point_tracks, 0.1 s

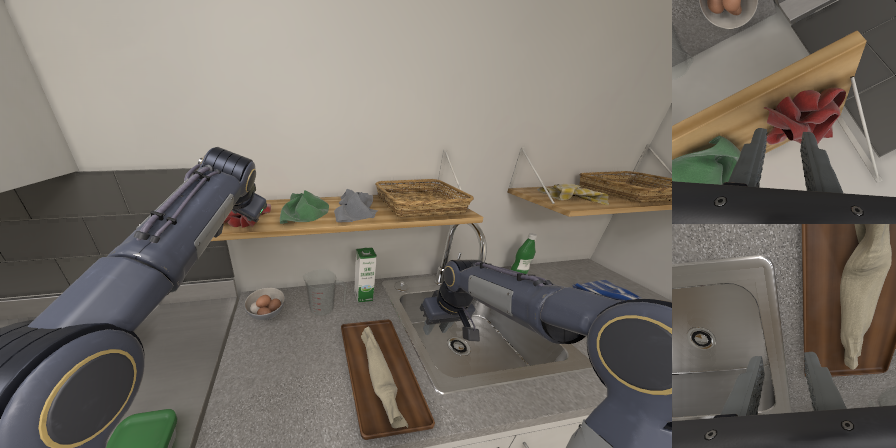R 268 281 657, -3 77 64, -99 6 -13, 36. L -235 -29 620, -25 26 93, -87 -47 -10, 31. Base. Head -8 25. Camera 728, 0 -91 -42
0: (449.2, 302.4, 0.580)
1: (444.2, 326.1, 0.660)
2: (424.5, 328.6, 0.653)
10: (236.2, 194.2, 0.508)
11: (233.3, 206.8, 0.617)
12: (251.5, 216.4, 0.622)
base: (0.000, 0.000, 0.000)
head: (-0.138, 0.436)

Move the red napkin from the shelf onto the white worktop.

0: (449.3, 302.4, 0.580)
1: (444.2, 326.1, 0.660)
2: (424.6, 328.6, 0.653)
10: (239.7, 195.2, 0.514)
11: (234.2, 209.3, 0.621)
12: (253.7, 216.2, 0.629)
